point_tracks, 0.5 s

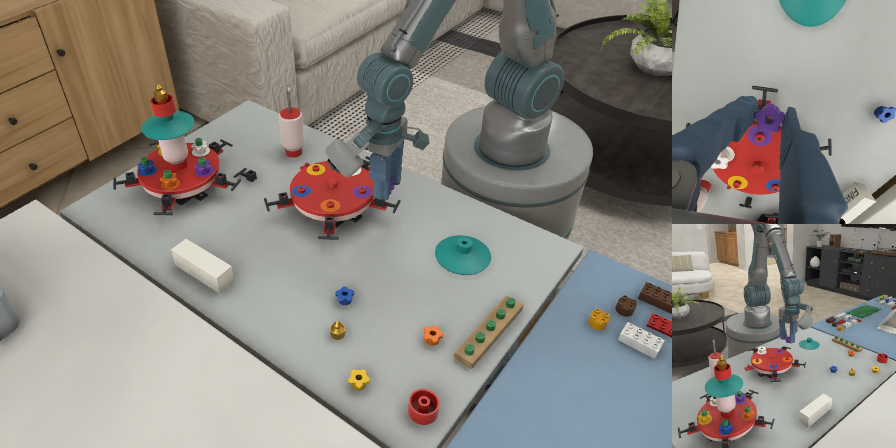R 93 -66 1244, 3 75 66, -50 58 -64, 34. Base. Camera 1640, -3 -74 -67
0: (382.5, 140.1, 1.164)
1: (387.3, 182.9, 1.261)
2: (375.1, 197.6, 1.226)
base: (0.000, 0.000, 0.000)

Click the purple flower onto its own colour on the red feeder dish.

0: (357.2, 135.7, 1.197)
1: (359.5, 181.8, 1.283)
2: (354.7, 187.0, 1.271)
